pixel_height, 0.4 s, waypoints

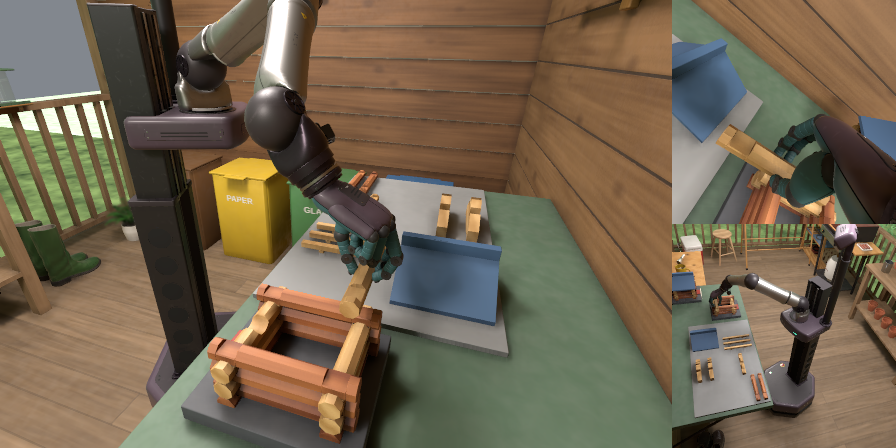R 47 282 420, 4 100 -1, 95 -4 -31, 21, tips 15 29 124, 24 65 125, 6 65 125, -10 43 56, -22 41 51. Base. Camera 438, 1 45 89, 100 -2 0

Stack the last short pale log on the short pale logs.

R353315143500500500485t502520493i499490497m500490496r500499500l501500501 B500499500
